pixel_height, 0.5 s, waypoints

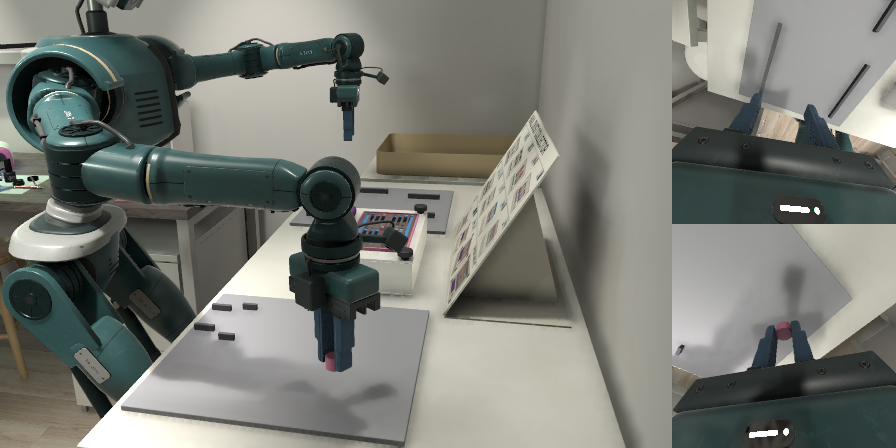R -9 394 673, 0 100 -1, 65 -1 -76, 21. L 27 290 1565, 0 100 1, -10 0 -100, 60. Base. Camera 462, -1 32 95, 100 2 0

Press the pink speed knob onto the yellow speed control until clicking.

R329267103500513500479 L348132172500500500500 B500500500
